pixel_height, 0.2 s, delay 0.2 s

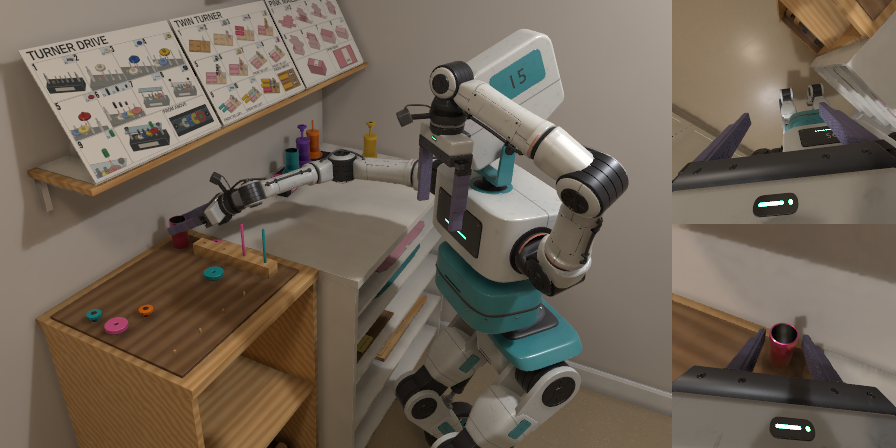R -448 798 1454, -86 47 19, 21 0 98, 68. L 208 525 1026, 0 100 0, -31 0 95, 128. Base. Camera 876, 0 48 88, 100 0 0

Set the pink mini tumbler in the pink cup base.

R178223079500500500470 B500500500
